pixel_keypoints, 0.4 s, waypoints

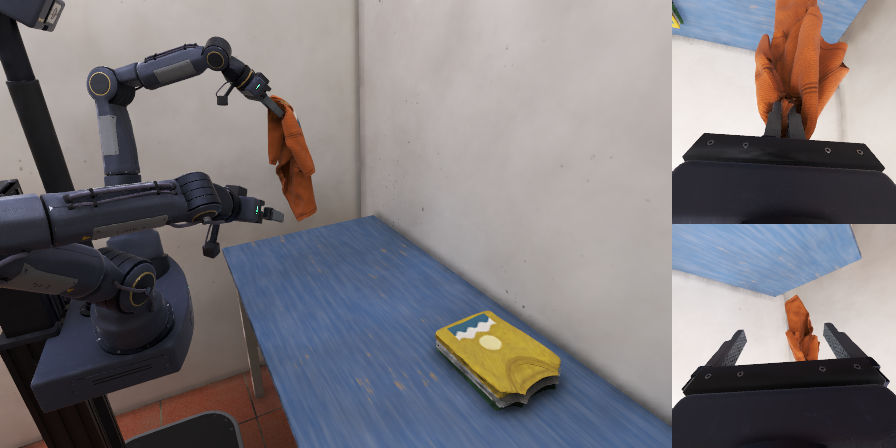R -182 -20 878, 24 11 96, -96 -9 25, 110. L -172 -331 1158, 62 51 60, -51 -32 80, 7. Base. Camera 731, -4 -91 -42

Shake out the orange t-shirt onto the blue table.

R394482493446487501392483492 L407265479441304478444305470 B500500500
